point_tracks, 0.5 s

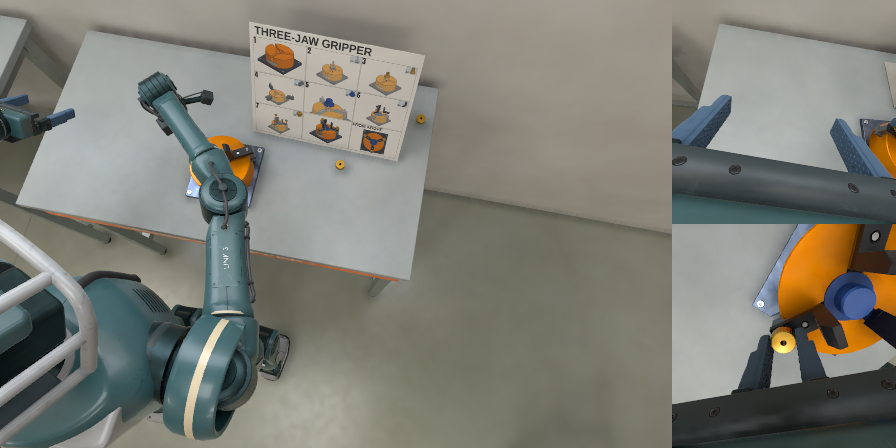R -370 -224 1063, 1 26 97, 58 79 -21, 26. L -666 -269 947, 24 -51 83, 95 30 -9, 110. Base. Camera 1079, -1 -26 -97
0: (173.1, 111.7, 0.947)
1: (186.6, 129.3, 1.068)
2: (195.6, 142.4, 1.058)
10: (-3.2, 121.7, 0.848)
11: (70.0, 113.6, 0.941)
12: (19.7, 98.2, 0.953)
base: (0.000, 0.000, 0.000)

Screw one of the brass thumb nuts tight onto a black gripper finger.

0: (173.5, 111.8, 0.948)
1: (192.0, 132.5, 1.067)
2: (190.6, 139.7, 1.061)
10: (-3.2, 121.6, 0.848)
11: (70.0, 113.5, 0.941)
12: (19.7, 98.1, 0.953)
